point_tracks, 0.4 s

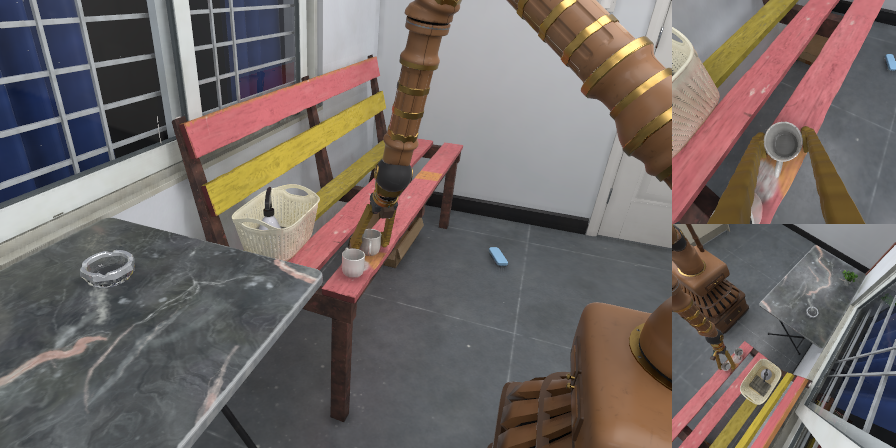R 107 53 1443, -13 57 81, 97 -9 22, 69. Camera 1249, 2 -89 -46
0: (376.8, 217.7, 1.346)
1: (355.4, 241.5, 1.433)
2: (382.7, 238.6, 1.453)

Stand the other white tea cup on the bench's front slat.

0: (376.7, 218.4, 1.347)
1: (348.4, 242.9, 1.430)
2: (389.3, 238.5, 1.459)
